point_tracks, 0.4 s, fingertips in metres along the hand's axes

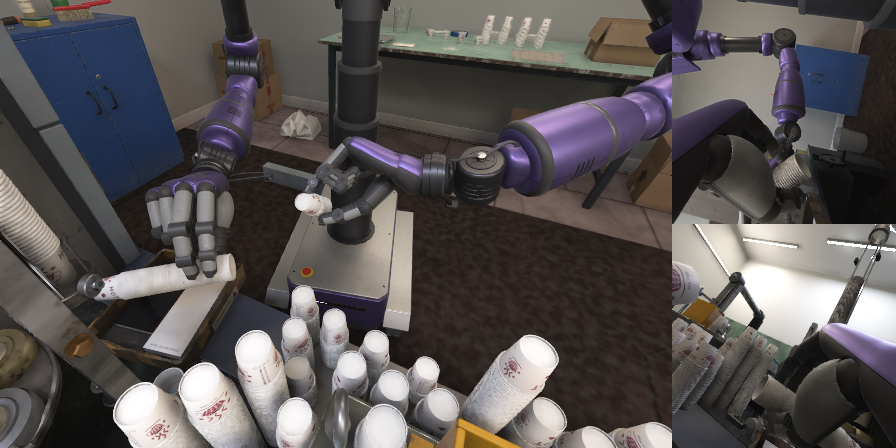R -241 81 573, 14 95 -26, 3 -27 -96, 46, tips 27 45 217, 42 116 219, 11 118 219, -18 75 98, -38 73 89. L -38 -47 704, -80 55 25, 50 83 -25, 25, tips 26 -46 217, 26 -118 219, 12 -77 114, -17 -73 102, -38 -71 93. Camera 1154, 1 -75 -66
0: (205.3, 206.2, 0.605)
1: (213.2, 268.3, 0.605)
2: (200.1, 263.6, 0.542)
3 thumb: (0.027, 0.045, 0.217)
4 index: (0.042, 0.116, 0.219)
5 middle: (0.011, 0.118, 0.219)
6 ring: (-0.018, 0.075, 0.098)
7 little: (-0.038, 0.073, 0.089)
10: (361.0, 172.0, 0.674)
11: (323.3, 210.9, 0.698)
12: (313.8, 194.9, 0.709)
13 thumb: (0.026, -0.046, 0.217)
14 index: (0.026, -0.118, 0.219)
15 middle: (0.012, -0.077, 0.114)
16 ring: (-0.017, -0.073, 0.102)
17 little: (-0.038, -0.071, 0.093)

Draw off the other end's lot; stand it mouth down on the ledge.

0: (199.5, 226.0, 0.580)
1: (200.8, 288.2, 0.595)
2: (187.1, 291.8, 0.544)
3 thumb: (0.027, 0.054, 0.215)
4 index: (0.041, 0.112, 0.219)
5 middle: (0.011, 0.116, 0.218)
6 ring: (-0.018, 0.075, 0.097)
10: (355.9, 180.8, 0.682)
11: (316.8, 217.7, 0.688)
12: (310.0, 207.6, 0.698)
13 thumb: (0.027, -0.051, 0.217)
14 index: (0.027, -0.114, 0.218)
16 ring: (-0.018, -0.073, 0.102)
17 little: (-0.037, -0.071, 0.093)
